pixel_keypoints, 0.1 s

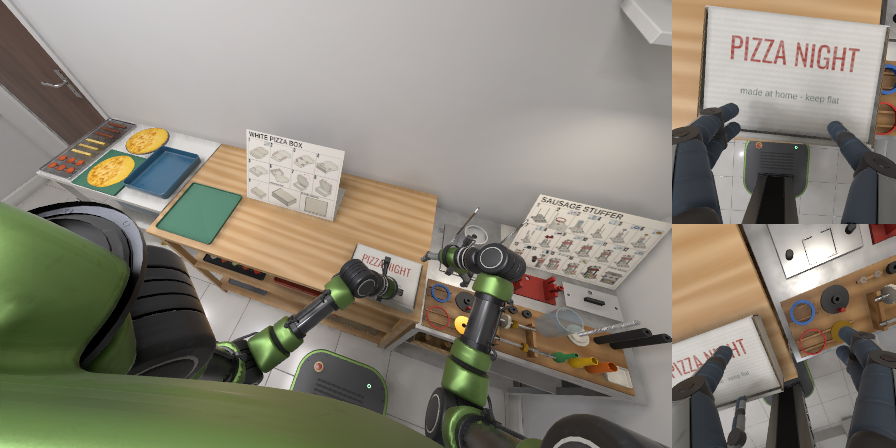R 343 145 785, 13 40 91, 82 47 -33, 117, tips 0 -68 145, 12 67 146, -12 66 146. L 144 202 823, 10 21 97, 94 30 -16, 98, tips 0 58 146, 12 -57 147, -12 -56 147. Base. Camera 1737, 0 -55 -84

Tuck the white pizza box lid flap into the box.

R635563461600559466641589476t500500500i500500500m500500500 L533582481550591483513571486t500501500i500499500m500498500 B500500500
